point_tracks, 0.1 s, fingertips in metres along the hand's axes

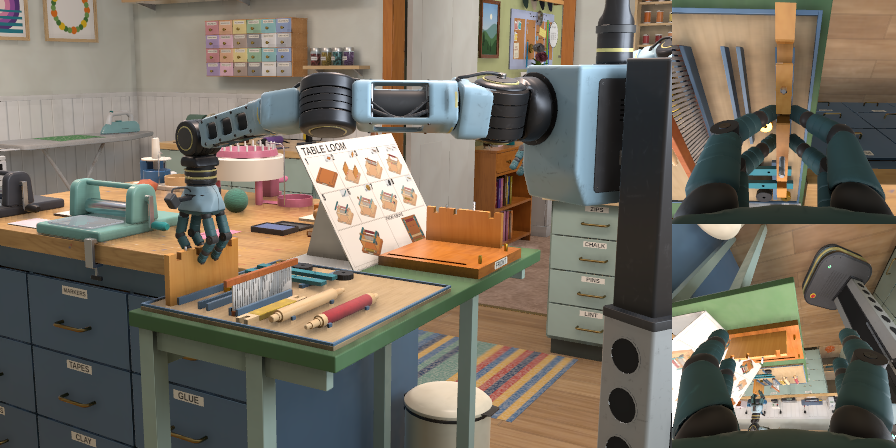R 494 -130 2020, -34 93 -17, 71 13 -69, 112, tips 19 -66 131, 19 66 131, -19 66 131, -19 -66 131. L -251 57 1587, 0 98 19, -84 -10 53, 6, tips 19 11 130, 19 -12 131, -19 -12 131, -19 10 131. Base. Camera 435, 0 -98 -18
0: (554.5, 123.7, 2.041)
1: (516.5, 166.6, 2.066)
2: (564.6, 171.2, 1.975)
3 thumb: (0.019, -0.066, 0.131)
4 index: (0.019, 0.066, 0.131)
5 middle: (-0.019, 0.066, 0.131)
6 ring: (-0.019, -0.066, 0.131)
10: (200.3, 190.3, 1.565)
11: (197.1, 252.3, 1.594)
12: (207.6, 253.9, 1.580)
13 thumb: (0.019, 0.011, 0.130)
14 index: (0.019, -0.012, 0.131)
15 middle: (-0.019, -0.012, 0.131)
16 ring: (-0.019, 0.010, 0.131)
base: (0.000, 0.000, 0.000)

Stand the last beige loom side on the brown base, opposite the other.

0: (554.6, 123.7, 2.041)
1: (516.6, 166.6, 2.066)
2: (564.6, 171.2, 1.975)
10: (200.3, 189.0, 1.565)
11: (198.3, 251.2, 1.592)
12: (206.4, 252.5, 1.582)
13 thumb: (0.019, -0.024, 0.104)
14 index: (0.019, 0.036, 0.084)
15 middle: (-0.019, 0.035, 0.084)
16 ring: (-0.019, -0.037, 0.082)
